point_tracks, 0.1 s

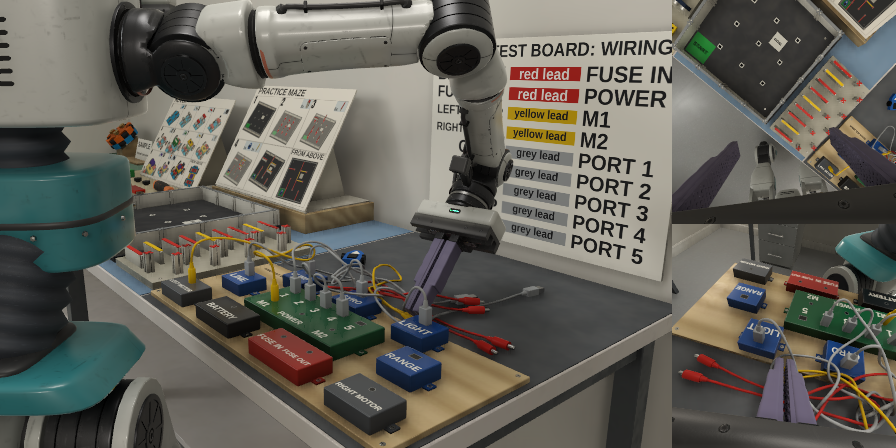R 116 118 879, -47 82 -34, -74 -16 65, 3. L -353 -256 1137, 1 97 25, 100 1 -4, 128. Base. Camera 364, 0 -97 -25
0: (450.8, 236.3, 0.920)
1: (423.3, 307.7, 0.872)
2: (409.7, 303.6, 0.887)
10: (137.7, 15.3, 1.107)
11: (183.0, 83.7, 1.133)
12: (103.7, 84.1, 1.140)
base: (0.000, 0.000, 0.000)

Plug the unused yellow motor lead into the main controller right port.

0: (450.6, 239.4, 0.921)
1: (424.2, 311.2, 0.872)
2: (408.7, 306.5, 0.889)
10: (137.7, 15.3, 1.107)
11: (183.0, 83.8, 1.133)
12: (103.7, 84.1, 1.140)
